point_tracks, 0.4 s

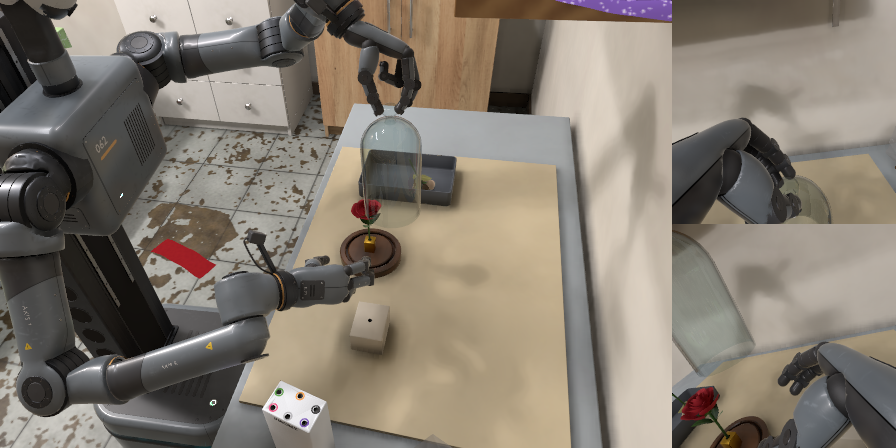R 15 72 967, 33 -19 92, 94 11 -32, 60, tips 17 8 123, 27 85 124, 6 85 124, -13 41 66. L 87 -189 848, 9 96 27, -100 8 6, 16, tips 17 -27 123, 25 -60 125, 6 -60 125, -14 -42 56. Base. Camera 869, -8 -72 -69
0: (319.8, 282.3, 0.856)
1: (322.9, 259.7, 0.980)
2: (364.8, 265.8, 0.954)
3: (0.017, 0.008, 0.123)
4: (0.027, 0.085, 0.124)
5: (0.006, 0.085, 0.124)
6: (-0.013, 0.041, 0.066)
10: (385.1, 24.2, 0.816)
11: (378.5, 105.1, 0.849)
12: (401.3, 103.0, 0.847)
13: (0.017, -0.027, 0.123)
14: (0.025, -0.060, 0.125)
15: (0.006, -0.060, 0.125)
16: (-0.014, -0.042, 0.056)
base: (0.000, 0.000, 0.000)

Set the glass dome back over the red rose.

0: (319.6, 282.2, 0.856)
1: (322.7, 259.7, 0.980)
2: (364.7, 265.8, 0.954)
5: (0.006, 0.085, 0.125)
10: (357.8, 15.7, 0.851)
11: (356.3, 93.3, 0.884)
12: (369.2, 92.2, 0.883)
13: (0.019, -0.053, 0.115)
14: (0.024, -0.048, 0.120)
15: (0.006, -0.048, 0.119)
16: (-0.013, -0.042, 0.056)
